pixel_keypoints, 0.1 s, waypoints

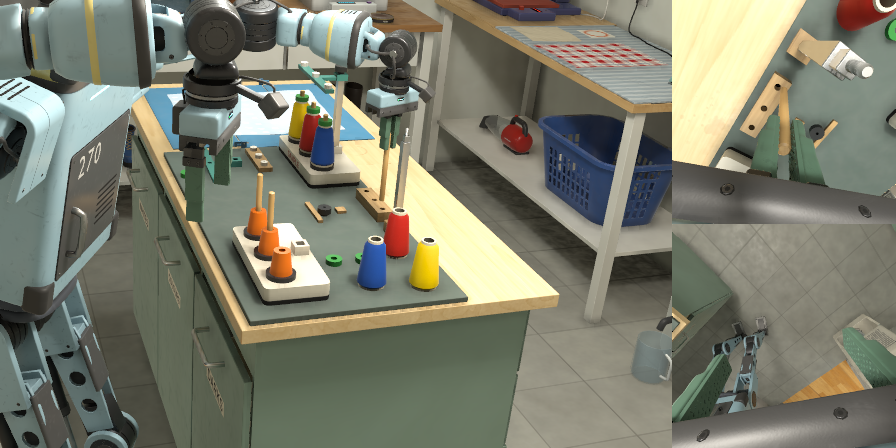R -160 -39 1244, -8 90 42, -17 41 -90, 110. L 112 -175 2137, -8 90 43, -77 22 -60, 11. Base. Camera 936, 8 -90 -42

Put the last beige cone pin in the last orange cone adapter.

R375317500387424500358482500 L538295458528379461536376458 B499500500
